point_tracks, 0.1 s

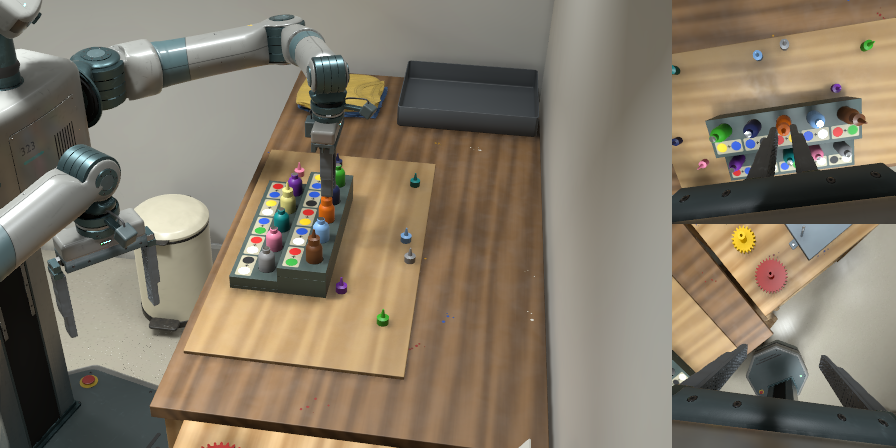R -355 139 1474, 0 82 57, -83 32 -46, 128. L -16 -78 1940, 0 82 57, -16 56 -81, 22. Base. Camera 1211, 0 -82 -57
0: (101.5, 250.0, 1.405)
1: (154.7, 293.9, 1.508)
2: (67.4, 327.6, 1.440)
10: (327.1, 135.7, 1.871)
11: (325.6, 191.1, 1.923)
12: (329.0, 180.4, 1.957)
base: (0.000, 0.000, 0.000)

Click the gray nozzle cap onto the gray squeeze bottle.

0: (101.3, 250.1, 1.405)
1: (154.5, 294.0, 1.508)
2: (67.3, 327.7, 1.440)
10: (340.8, 134.7, 1.859)
11: (338.8, 190.5, 1.910)
12: (342.0, 179.7, 1.945)
